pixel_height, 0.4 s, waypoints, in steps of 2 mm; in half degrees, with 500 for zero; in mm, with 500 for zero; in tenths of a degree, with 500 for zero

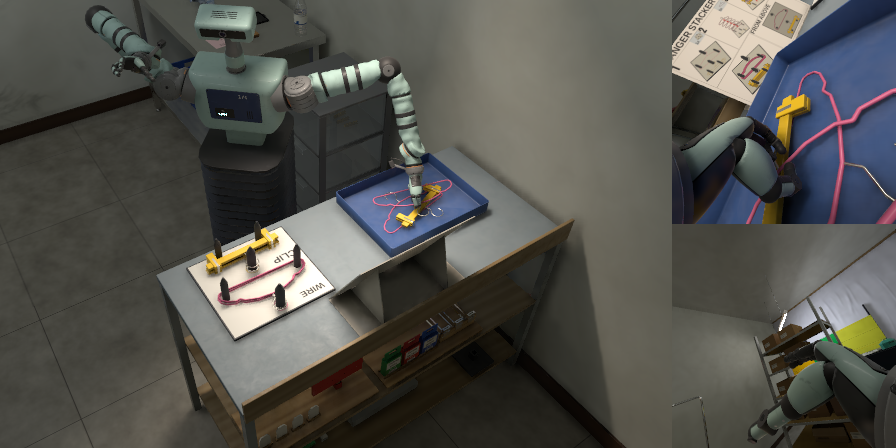R -552 937 1569, 48 6 -88, -74 -51 -44, 81, tips 13 -10 103, 18 89 104, 3 90 105. L 311 1506 1663, 11 99 1, -12 1 99, 8, tips 14 -25 91, 15 -54 92, 6 -37 62. Base. Camera 2349, 1 69 72, 100 -2 0

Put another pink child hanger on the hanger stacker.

R135074705500500500500 L413205418500500500499t500501500i501500500m500501499 B500500500
